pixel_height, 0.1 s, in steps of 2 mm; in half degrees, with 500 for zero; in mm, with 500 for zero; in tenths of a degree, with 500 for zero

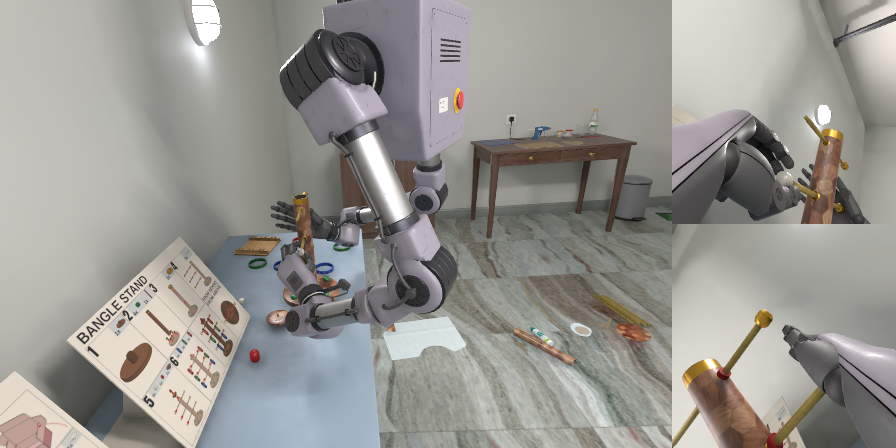R -150 396 1048, -43 -23 -87, -76 -44 48, 28, tips 55 104 74, 30 140 101, 5 154 102, -20 144 98, -44 123 85. L -123 418 894, 2 0 100, 70 71 -1, 19, tips 15 -29 124, 22 -63 125, 5 -64 125, -12 -42 60, -27 -38 56. Base. Camera 1380, -3 36 93, 100 7 0

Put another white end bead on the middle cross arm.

R295222492500500500501t500500500i500504495m500500500r500499500l500501499 L300252481500500500501t500500500i500500500m500499500r500501505l500500503 B500500500
